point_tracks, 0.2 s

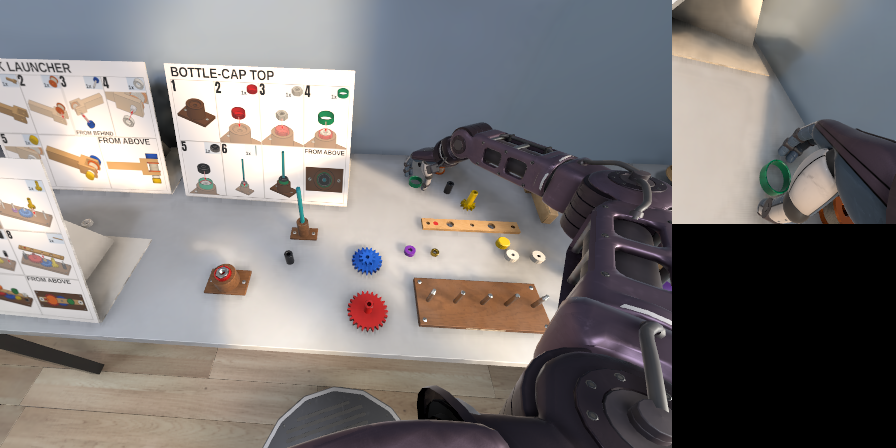R 215 -119 730, 0 62 79, -46 -70 55, 50, tips 12 8 104, 20 70 105, 5 70 105, -9 34 55, -18 33 50. Base. Head -16 52. Camera 519, 0 -61 -79
0: (426.9, 140.2, 0.635)
1: (423.4, 186.6, 0.711)
2: (407.3, 170.8, 0.749)
3: (0.012, 0.008, 0.104)
4: (0.020, 0.070, 0.105)
5: (0.005, 0.070, 0.105)
6: (-0.009, 0.034, 0.055)
7: (-0.018, 0.033, 0.050)
base: (0.000, 0.000, 0.000)
head: (-0.281, 0.907)

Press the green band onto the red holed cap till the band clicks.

0: (426.6, 140.5, 0.636)
1: (423.1, 186.8, 0.712)
2: (407.1, 171.0, 0.750)
4: (0.020, 0.071, 0.105)
